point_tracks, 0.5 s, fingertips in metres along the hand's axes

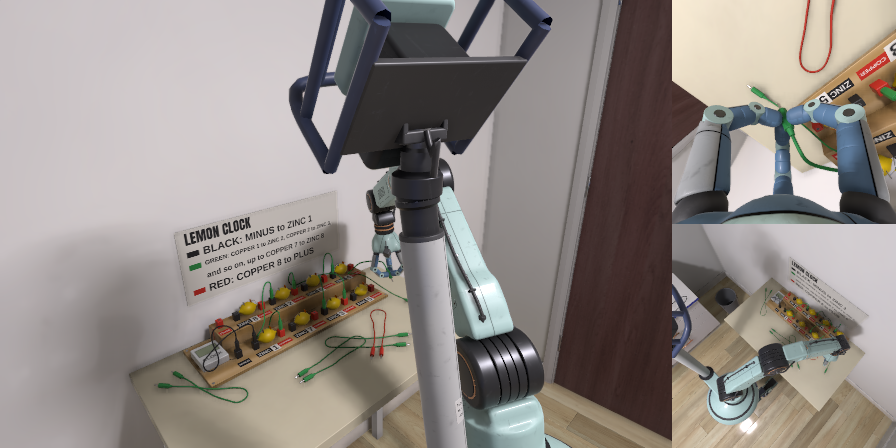R 172 165 1258, 15 94 29, -81 -5 58, 7, tips 0 -11 130, 12 5 131, -10 3 132. Base. Camera 697, -4 -94 -34
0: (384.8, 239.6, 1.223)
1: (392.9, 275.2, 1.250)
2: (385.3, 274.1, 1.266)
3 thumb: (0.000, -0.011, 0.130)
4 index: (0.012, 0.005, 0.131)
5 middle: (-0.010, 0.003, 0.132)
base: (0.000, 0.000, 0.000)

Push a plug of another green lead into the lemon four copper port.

0: (378.3, 219.5, 1.242)
1: (367.6, 247.3, 1.314)
2: (363.3, 243.5, 1.322)
3 thumb: (0.000, -0.008, 0.129)
4 index: (0.000, 0.001, 0.123)
5 middle: (0.004, 0.000, 0.122)
